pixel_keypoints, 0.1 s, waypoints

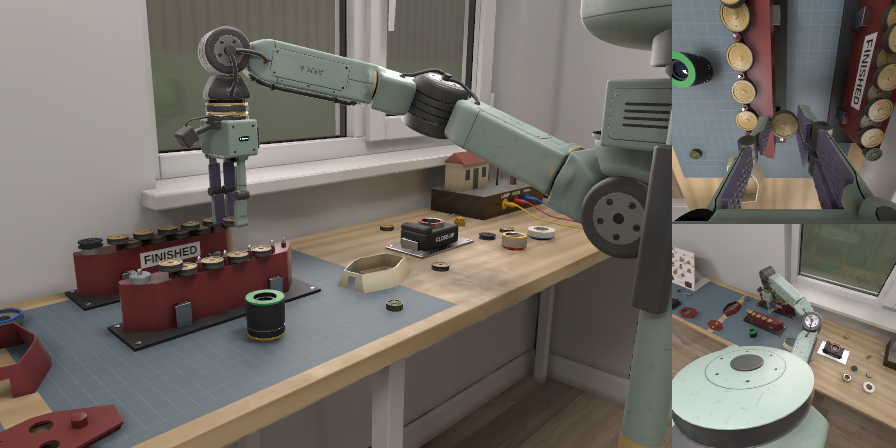R -164 -17 887, 1 97 24, -68 -17 71, 31. Base. Camera 1113, 0 -97 -24

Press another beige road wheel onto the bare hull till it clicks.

R369376424378499437370496414 B500500500
